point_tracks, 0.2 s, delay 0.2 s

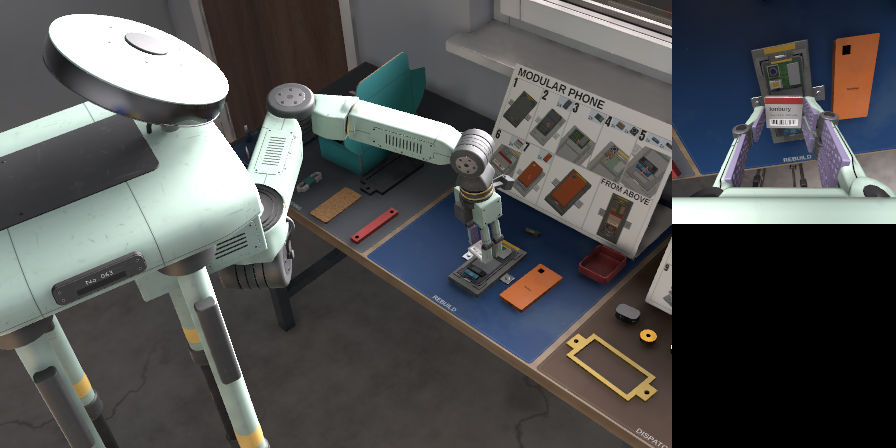R 301 41 1775, 19 70 68, 53 51 -68, 46. Base. Camera 1315, -13 -74 -66
0: (477.0, 200.9, 1.692)
1: (471.4, 234.7, 1.797)
2: (492.1, 251.7, 1.752)
base: (0.000, 0.000, 0.000)

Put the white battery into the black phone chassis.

0: (484.6, 207.8, 1.705)
1: (474.1, 244.6, 1.803)
2: (497.0, 258.2, 1.765)
